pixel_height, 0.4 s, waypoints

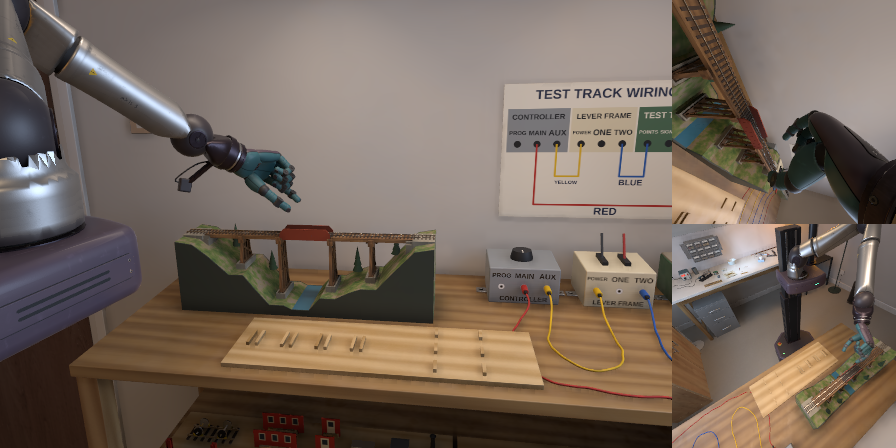R -102 265 1111, 72 68 -13, 21 -3 98, 36, tips 15 12 124, 15 82 126, 7 44 74, -10 40 66, -21 39 59. Base. Camera 506, -1 27 96, 100 3 0

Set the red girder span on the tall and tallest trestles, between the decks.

R268203258499500500501t500500500i500500500m500500500r500500500l500500500 B500500500
